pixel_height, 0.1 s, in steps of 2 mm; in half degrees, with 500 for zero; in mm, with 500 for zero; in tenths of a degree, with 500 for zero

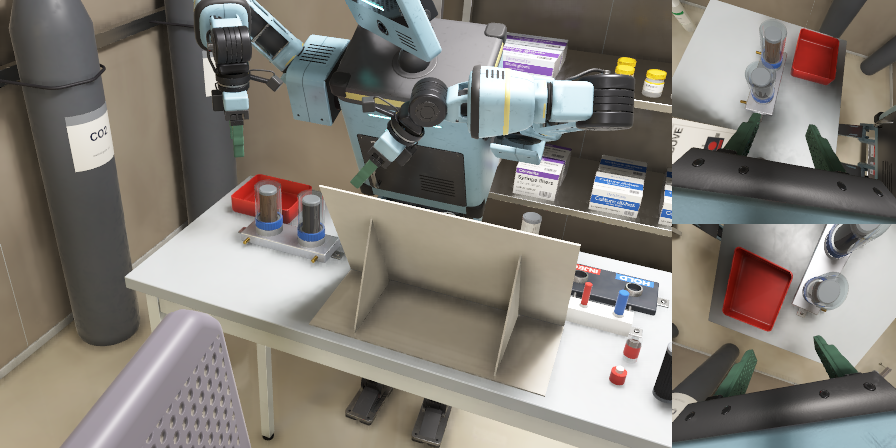R -199 620 1359, -1 100 1, 20 2 -98, 80. L 67 638 1259, -52 82 23, 39 -1 92, 64. Base. Camera 1693, 1 52 86, 100 -2 0

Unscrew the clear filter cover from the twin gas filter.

R252159526499526500500 L364172527500500500500 B500500500
